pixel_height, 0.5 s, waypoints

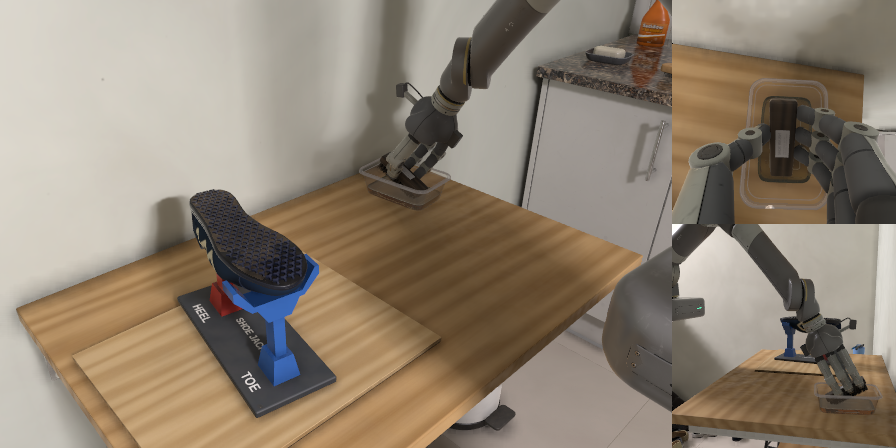R 139 516 1160, -38 87 33, 66 0 75, 28, tips 0 -28 176, 30 23 177, 0 23 177, -30 24 177. Base. Camera 588, 0 49 87, 100 1 0

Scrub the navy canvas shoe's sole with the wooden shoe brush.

R404145122499500500485t500523492i500488497m500485494r500488496 B500500500
